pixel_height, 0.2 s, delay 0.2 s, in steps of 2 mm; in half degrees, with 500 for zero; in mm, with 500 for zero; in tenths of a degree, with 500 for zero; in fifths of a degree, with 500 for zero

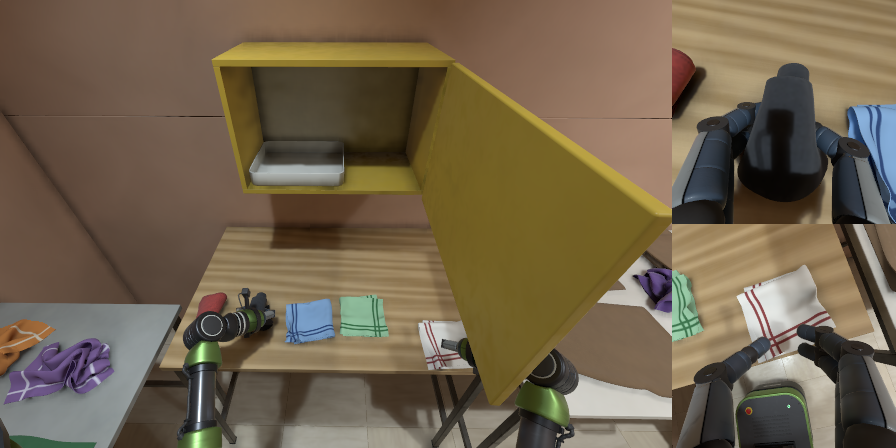R 317 707 371, 4 85 53, 97 9 -22, 29, tips 0 -24 145, 12 22 146, -12 22 146. L -240 772 522, -3 71 71, 100 0 5, 22, tips 0 19 145, 12 -19 146, -12 -20 146. Base. Head 7 39. Camera 1575, 0 63 78, 100 0 0

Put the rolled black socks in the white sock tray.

R460347434i500500500m500500500 L257309404500500500484t500497500i500503500m500504500 B500500500
